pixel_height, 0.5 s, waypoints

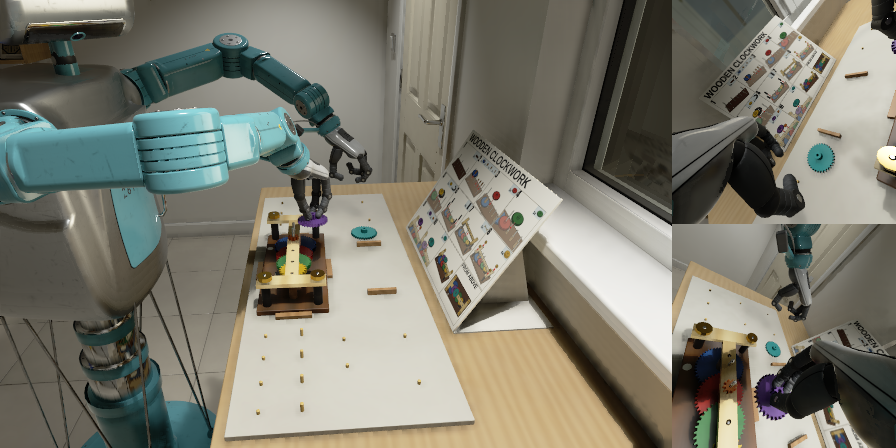R -55 406 854, 0 100 0, 64 1 76, 5, tips 15 38 124, 24 58 125, 6 58 125. L 30 431 1080, 0 100 0, -93 0 36, 18, tips 17 -24 106, 17 -69 107, 6 -44 74. Base. Camera 564, 0 45 89, 100 1 0

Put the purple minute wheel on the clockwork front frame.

R292209132501492500495t502512496i499493497m500495498 L349181134500500500499t500500500i500500500m500500500 B500500500
